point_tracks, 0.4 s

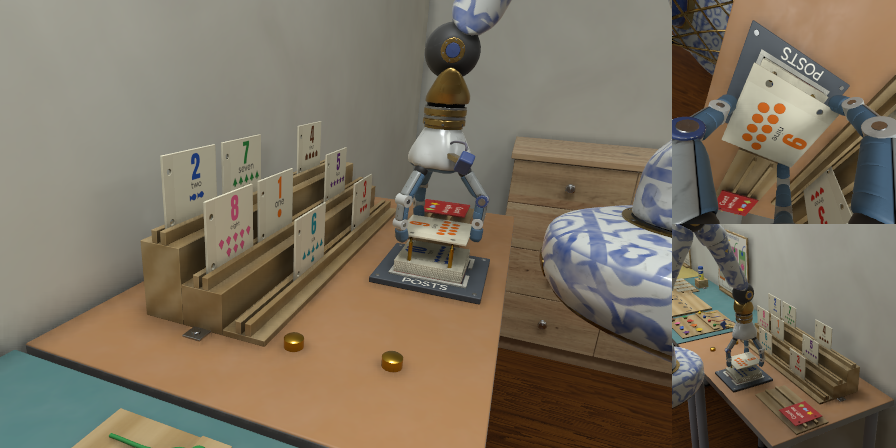R 146 2 731, -5 95 32, -93 -16 34, 113, tips 0 -66 148, 55 31 147, -56 31 147. Base. Camera 301, 5 -95 -31
0: (439.9, 146.1, 0.693)
1: (475.2, 231.5, 0.709)
2: (388.7, 217.5, 0.754)
3: (0.000, -0.066, 0.148)
4: (0.055, 0.031, 0.147)
5: (-0.056, 0.031, 0.147)
base: (0.000, 0.000, 0.000)

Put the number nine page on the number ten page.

0: (438.5, 156.2, 0.695)
1: (468.4, 240.3, 0.713)
2: (392.1, 227.4, 0.753)
3: (0.000, -0.063, 0.148)
4: (0.045, 0.028, 0.147)
5: (-0.046, 0.028, 0.148)
